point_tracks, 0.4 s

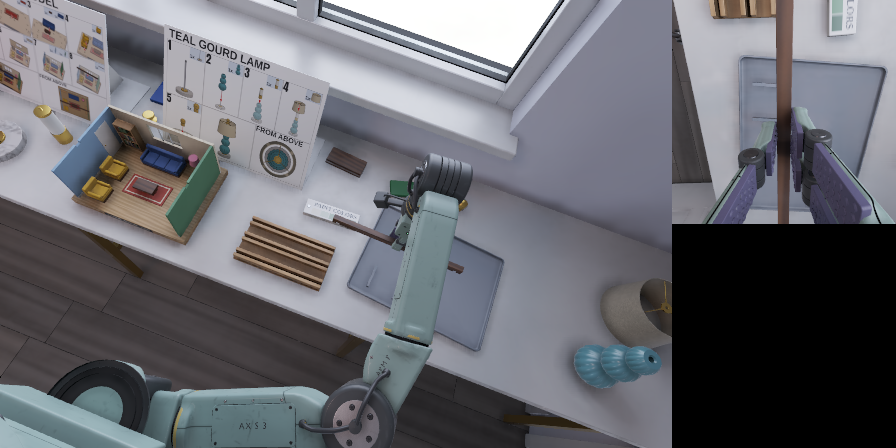R 135 35 797, -12 42 90, 37 -82 43, 11. Base. Camera 911, 12 -43 -90
0: (416.3, 214.6, 0.689)
1: (396.4, 245.5, 0.790)
2: (400.7, 233.2, 0.804)
base: (0.000, 0.000, 0.000)

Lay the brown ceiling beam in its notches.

0: (364.4, 195.4, 0.683)
1: (351.1, 228.1, 0.786)
2: (355.2, 217.9, 0.797)
